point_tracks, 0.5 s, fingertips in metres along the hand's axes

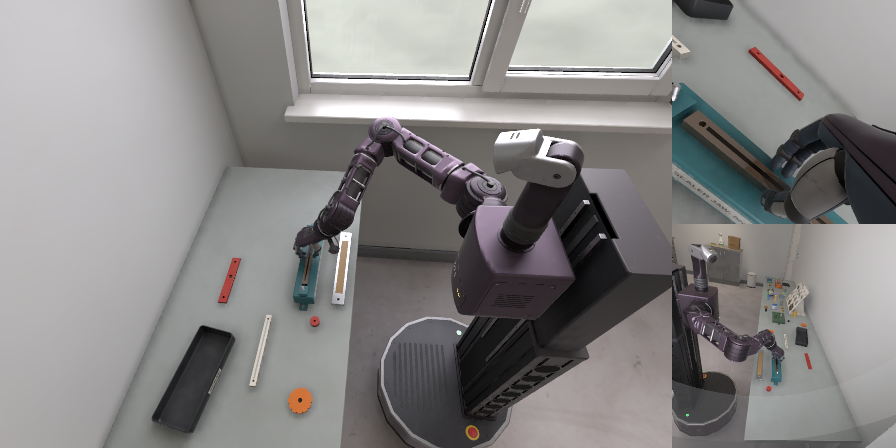R -81 92 1057, 4 62 78, -99 -6 10, 19, tips 13 23 104, 20 55 105, 5 55 105, -8 34 56, -18 33 50. Base. Camera 942, -4 -62 -78
0: (303.4, 229.4, 0.963)
1: (314.4, 254.1, 1.055)
2: (301.5, 253.2, 1.059)
3 thumb: (0.013, 0.023, 0.104)
4 index: (0.020, 0.055, 0.105)
5 middle: (0.005, 0.055, 0.105)
6 ring: (-0.008, 0.034, 0.056)
7 little: (-0.018, 0.033, 0.050)
base: (0.000, 0.000, 0.000)

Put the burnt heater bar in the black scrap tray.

0: (303.7, 230.8, 0.969)
1: (313.0, 255.2, 1.061)
2: (303.2, 254.5, 1.064)
3 thumb: (0.013, 0.026, 0.104)
4 index: (0.020, 0.050, 0.105)
5 middle: (0.005, 0.050, 0.105)
6 ring: (-0.008, 0.034, 0.055)
